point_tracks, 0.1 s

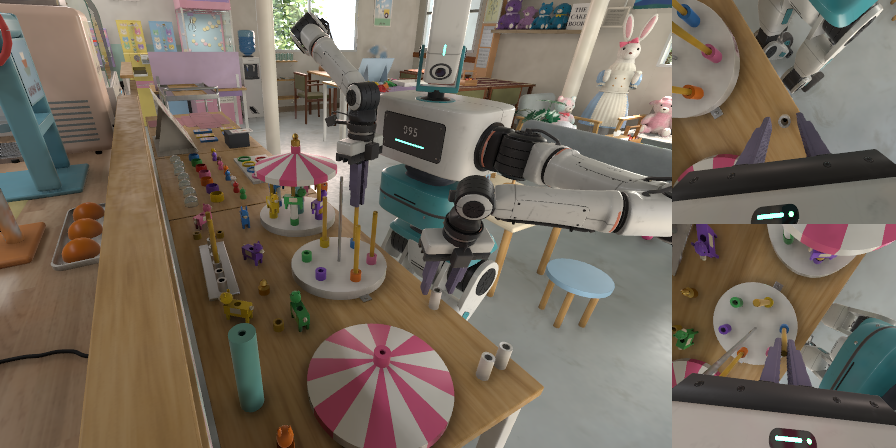R 56 -61 904, -2 87 48, 65 -36 67, 11. L 227 141 771, -4 72 69, 100 -2 8, 47. Base. Camera 549, 2 -88 -48
0: (358.8, 155.1, 0.846)
1: (352.7, 201.4, 0.893)
2: (359.8, 197.7, 0.914)
10: (451.3, 250.3, 0.688)
11: (451.0, 285.5, 0.774)
12: (422.0, 286.6, 0.768)
base: (0.000, 0.000, 0.000)

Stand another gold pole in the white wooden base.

0: (358.4, 159.8, 0.852)
1: (353.7, 204.8, 0.903)
2: (358.3, 202.4, 0.917)
10: (449.8, 258.0, 0.697)
11: (449.6, 292.0, 0.783)
12: (420.9, 293.2, 0.777)
